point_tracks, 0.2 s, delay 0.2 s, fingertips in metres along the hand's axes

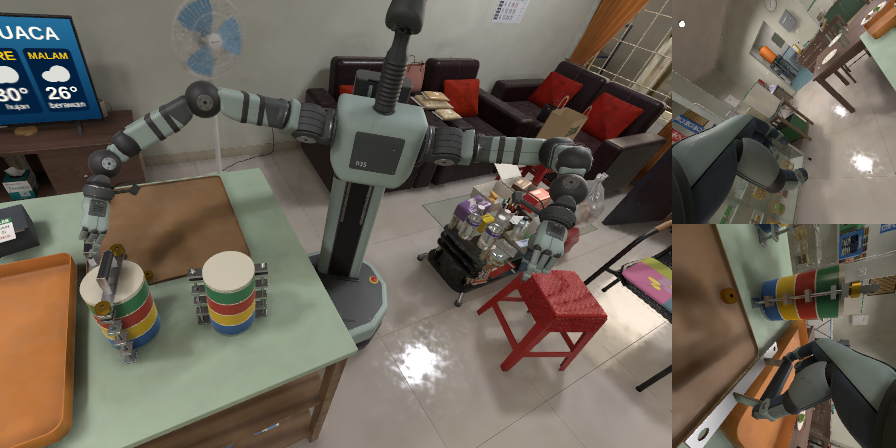R -613 48 852, -57 74 37, 45 65 -61, 46, tips 13 0 105, 13 80 107, 5 38 53, -8 35 47. L 395 100 716, -31 87 39, 39 -26 89, 25, tips 12 -13 104, 13 -65 105, 5 -36 62, -8 -34 55. Base. Camera 810, 15 -73 -67
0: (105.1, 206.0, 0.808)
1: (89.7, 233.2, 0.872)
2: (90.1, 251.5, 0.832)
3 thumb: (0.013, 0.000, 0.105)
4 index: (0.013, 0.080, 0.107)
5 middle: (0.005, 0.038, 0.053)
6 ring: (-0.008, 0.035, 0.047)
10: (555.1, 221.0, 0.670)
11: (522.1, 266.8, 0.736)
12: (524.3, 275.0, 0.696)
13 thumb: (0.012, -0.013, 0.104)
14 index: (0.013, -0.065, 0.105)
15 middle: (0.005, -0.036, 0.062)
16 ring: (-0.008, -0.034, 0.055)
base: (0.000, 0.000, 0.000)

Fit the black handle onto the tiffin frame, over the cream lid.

0: (124.1, 189.3, 0.801)
1: (105.8, 223.5, 0.852)
2: (111.7, 236.2, 0.825)
3 thumb: (0.013, 0.024, 0.106)
4 index: (0.014, 0.055, 0.108)
5 middle: (0.005, 0.038, 0.052)
10: (555.2, 221.0, 0.670)
11: (522.1, 266.8, 0.736)
12: (524.3, 274.9, 0.697)
14 index: (0.013, -0.066, 0.106)
